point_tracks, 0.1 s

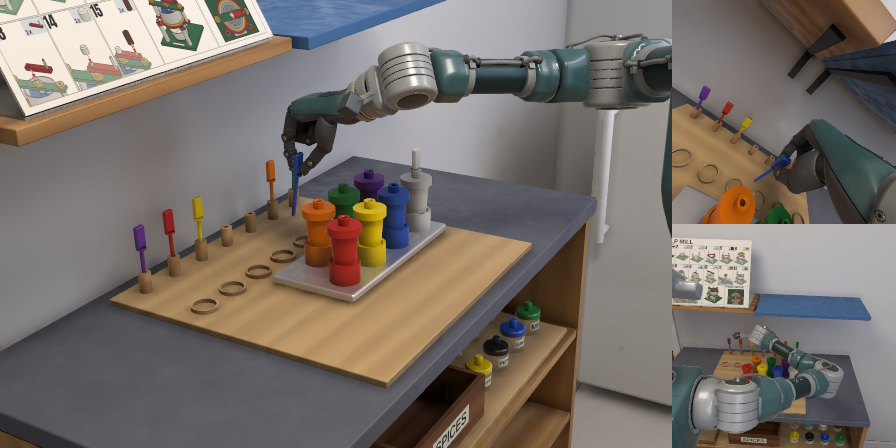R -53 -89 1404, -29 79 54, -80 -51 32, 0, tips 15 37 124, 16 56 125, 7 45 63, -10 41 56, -22 41 51. Base. Camera 613, -2 -92 -38
0: (321.3, 90.0, 1.338)
1: (303.6, 165.1, 1.401)
2: (292.7, 158.3, 1.407)
3: (0.015, 0.037, 0.124)
4: (0.016, 0.056, 0.125)
5: (0.007, 0.045, 0.063)
6: (-0.010, 0.041, 0.056)
7: (-0.022, 0.041, 0.051)
base: (0.000, 0.000, 0.000)

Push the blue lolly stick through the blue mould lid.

0: (348.4, 63.6, 1.318)
1: (333.2, 142.8, 1.378)
2: (321.7, 136.7, 1.384)
3: (0.016, 0.045, 0.121)
4: (0.017, 0.049, 0.123)
6: (-0.010, 0.043, 0.055)
7: (-0.021, 0.041, 0.051)
